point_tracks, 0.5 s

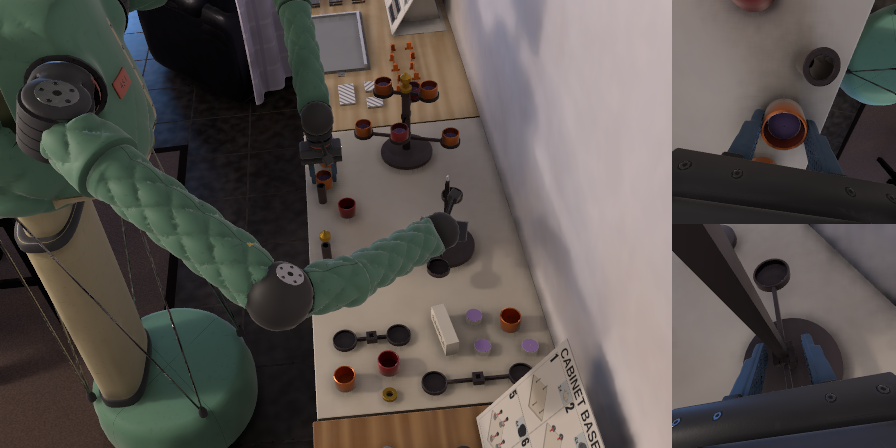R 274 7 1809, 22 -5 97, 97 12 -21, 41. L -33 -129 2039, 8 69 72, -100 10 1, 47. Base. Camera 1397, -8 -69 -72
0: (441.5, 228.7, 1.692)
1: (433.1, 224.6, 1.815)
2: (457.6, 227.5, 1.802)
10: (319.1, 143.7, 1.953)
11: (311.3, 178.0, 2.039)
12: (334.9, 175.6, 2.038)
base: (0.000, 0.000, 0.000)

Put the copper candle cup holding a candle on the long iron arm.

0: (440.9, 229.9, 1.681)
1: (432.5, 225.6, 1.804)
2: (457.2, 228.5, 1.791)
10: (319.0, 143.5, 1.953)
11: (312.9, 177.6, 2.039)
12: (333.1, 175.6, 2.038)
